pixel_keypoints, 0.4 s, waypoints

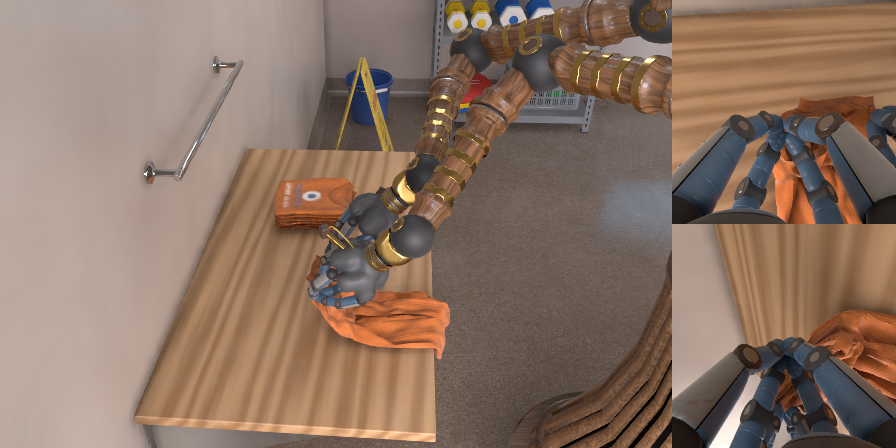R -4 67 1558, -68 60 42, 44 79 -43, 3, tips 0 -9 181, 11 -1 183, -1 13 181, -7 2 182. L -32 144 1447, -61 43 66, -29 -90 31, 0, tips 0 12 179, 12 -2 180, -1 -7 180, -13 -1 179. Base. Camera 1080, -3 -82 -57

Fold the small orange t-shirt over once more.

R533496501495538500498547502t500530479i457501468m501461471r542499469 L519569501482595501484608501t500475483i464502473m501535471r534502475 B485501500
